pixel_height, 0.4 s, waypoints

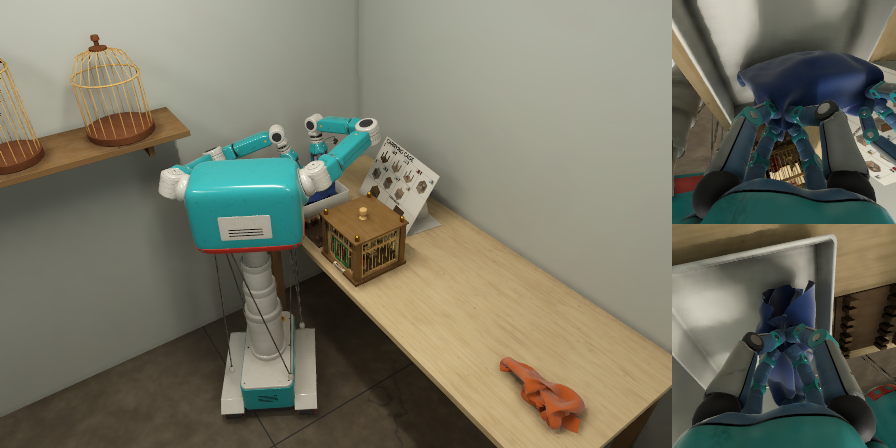R -96 1181 2070, 10 99 -12, -38 -8 -92, 2, tips 0 -6 124, 10 0 123, 0 9 121, -11 0 123. L -203 1182 2010, 36 93 -3, 26 -7 96, 4, tips 0 9 118, 9 0 124, 0 -8 125, -9 0 123. Base. Camera 1353, -1 59 81, 100 2 0

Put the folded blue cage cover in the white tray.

R310174084512501510499t500524483i470500477m500475481r529500477 L287181083511498522496t500490494i467500474m500535471r529500477 B500500500
